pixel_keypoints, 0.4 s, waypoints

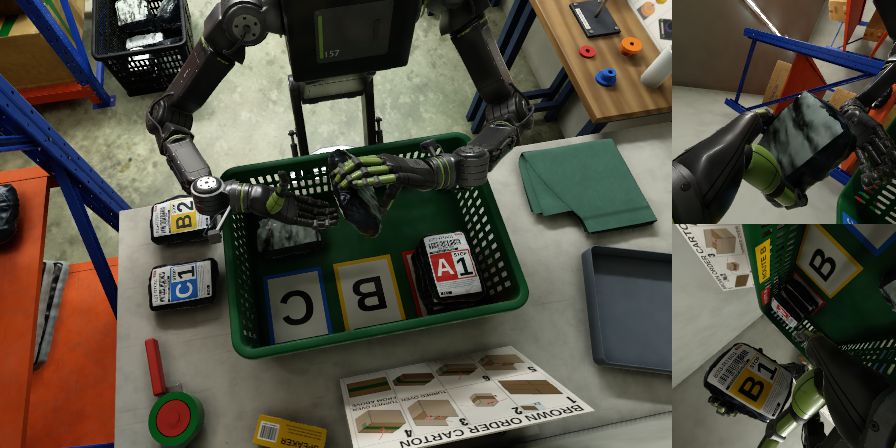R -40 -53 855, 82 -31 -49, 58 51 64, 96, tips 15 -36 106, 21 130 107, 4 130 108, -12 131 105, -30 123 86. L 39 -44 796, -75 64 17, 58 51 64, 96, tips 15 12 122, 21 -117 116, 4 -114 120, -13 -112 119, -28 -110 98. Base. Camera 1087, -1 -41 -91

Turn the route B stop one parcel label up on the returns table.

R440487482468430483503478488t500505505i500494504m500495504r500495505l501498502 L571397499537487500502435500t500471503i500513505m501509502r500503501l500500500 B500500500
